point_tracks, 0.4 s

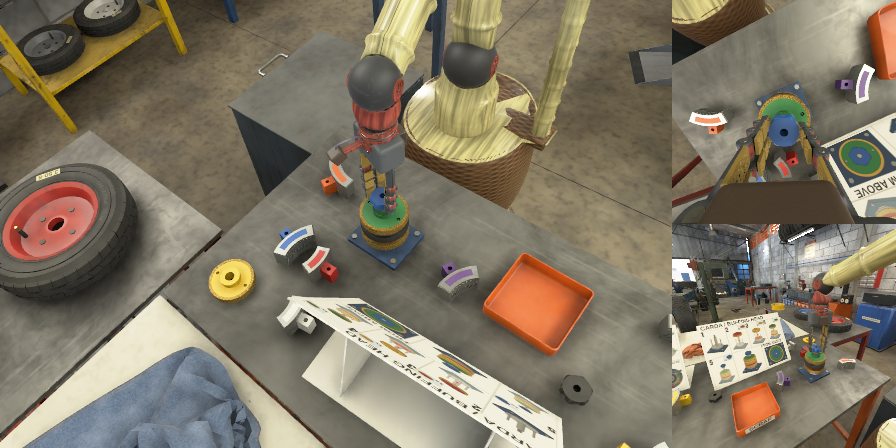R 91 -55 984, 12 56 82, 47 69 -55, 42. Camera 935, -12 -57 -81
0: (378.7, 153.5, 0.885)
1: (373.3, 184.7, 1.000)
2: (390.0, 205.7, 0.967)

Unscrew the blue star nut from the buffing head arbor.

0: (378.3, 153.1, 0.886)
1: (366.6, 185.4, 1.001)
2: (396.2, 205.3, 0.965)
